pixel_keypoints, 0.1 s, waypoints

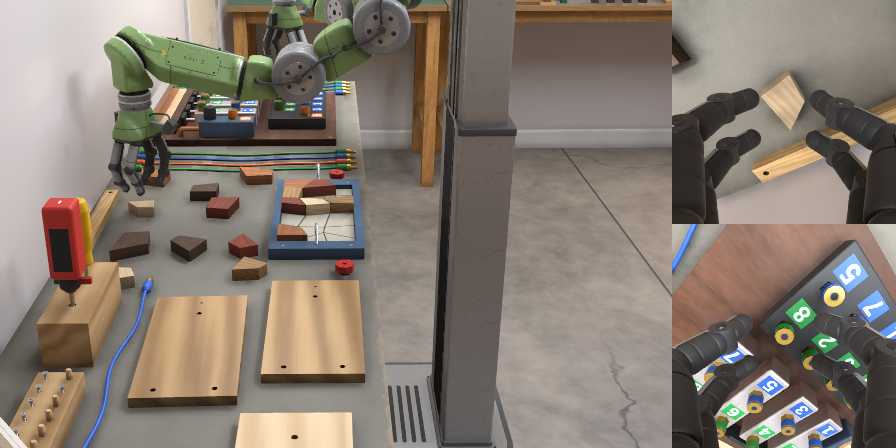R -132 -424 2367, 1 92 40, 76 25 -60, 45, tips 19 -31 147, 18 30 147, -18 30 147, -18 -30 146. L -371 -80 1728, 0 92 40, -50 34 -80, 37, tips 19 27 147, 18 -27 147, -18 -27 147, -18 27 147. Base. Camera 679, 0 -92 -40

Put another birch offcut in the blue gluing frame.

R448189500441255499457260501t500499500i500501500m500500500r500501500 L301359501298454503316442500t500500500i500500500m500501500r500500500 B500500500
